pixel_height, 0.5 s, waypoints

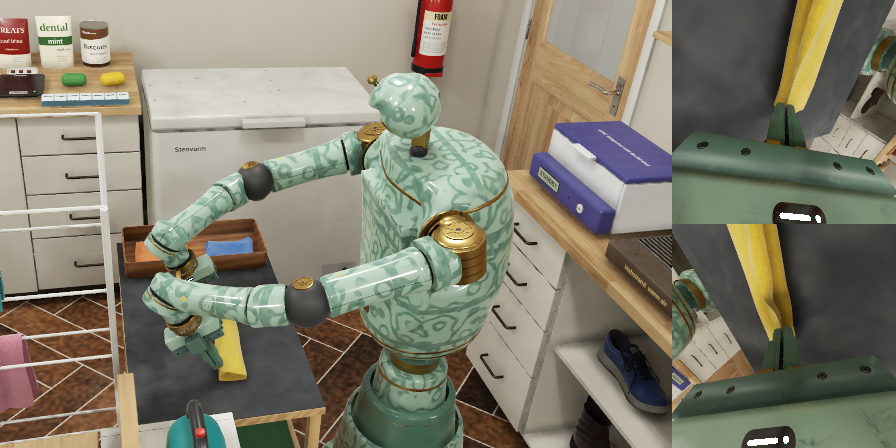R -201 1082 1456, 44 89 14, -86 46 -21, 2. L -162 1085 1262, 44 89 13, 87 -46 19, 2. Base. Camera 1132, 4 50 87, 100 -8 0

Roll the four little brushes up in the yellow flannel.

R207307041500500498499 L213365037500500498499 B500500500
